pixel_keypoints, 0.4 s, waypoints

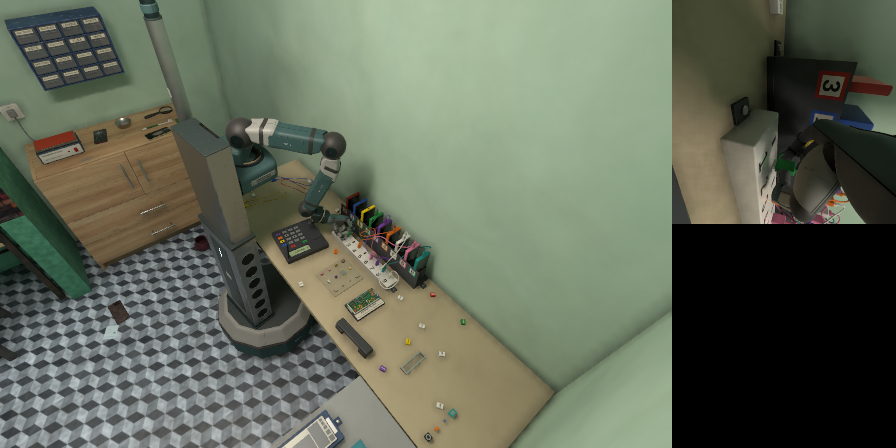R 62 58 1607, 51 86 3, 79 -49 37, 2, tips 15 36 105, 18 61 109, 7 45 63. Base. Camera 1249, 1 -69 -73

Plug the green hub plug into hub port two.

R499486504512520505513518502t506522486i505476483m500501499 B500500500
